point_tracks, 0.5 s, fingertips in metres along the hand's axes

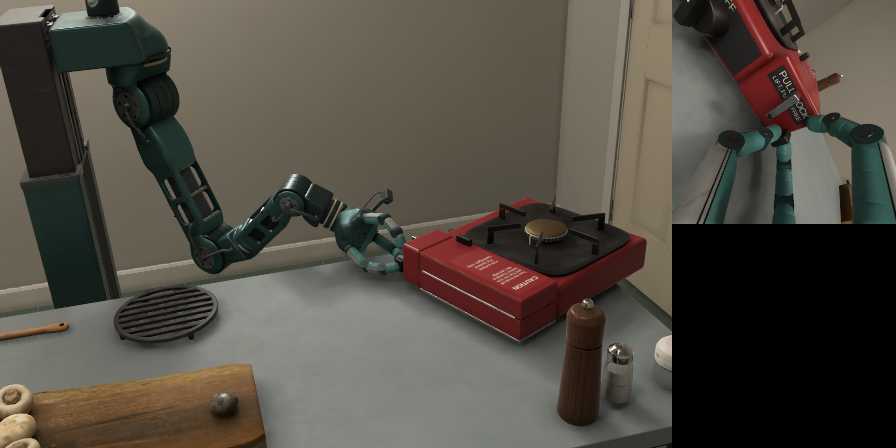R 112 66 1357, 64 49 -59, -62 -12 -77, 26, tips 0 -13 152, 33 19 149, -11 6 152. Camera 1547, -7 -90 -43
0: (353.5, 226.9, 1.428)
1: (403.5, 260.4, 1.375)
2: (389.5, 258.2, 1.339)
3 thumb: (0.000, -0.013, 0.152)
4 index: (0.033, 0.019, 0.149)
5 middle: (-0.011, 0.006, 0.152)

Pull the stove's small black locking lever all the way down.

0: (355.2, 208.9, 1.407)
1: (400.3, 256.9, 1.392)
2: (385.1, 257.6, 1.338)
3 thumb: (0.000, 0.013, 0.136)
4 index: (0.045, 0.026, 0.152)
5 middle: (0.021, -0.013, 0.126)
